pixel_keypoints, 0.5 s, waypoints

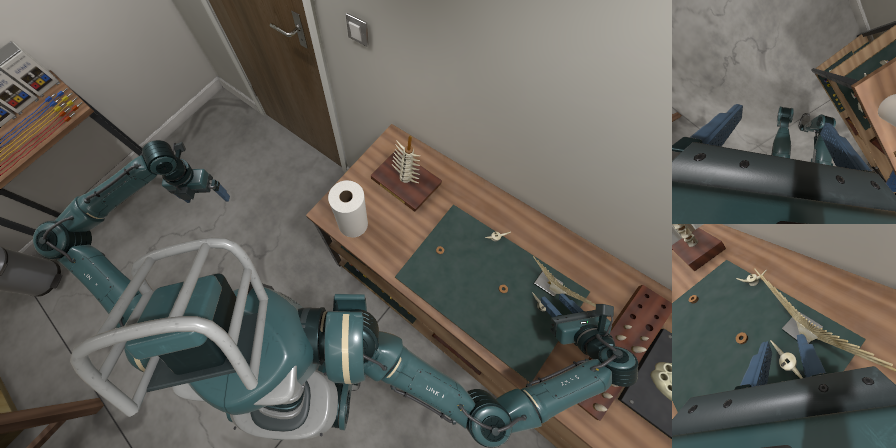R 583 205 864, -3 -44 90, 98 -20 -7, 37. L -374 -76 934, 14 36 92, 99 -2 -15, 110. Base. Camera 1032, -14 -36 -92

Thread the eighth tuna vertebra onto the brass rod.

R738669547698623541719618541 B500500500
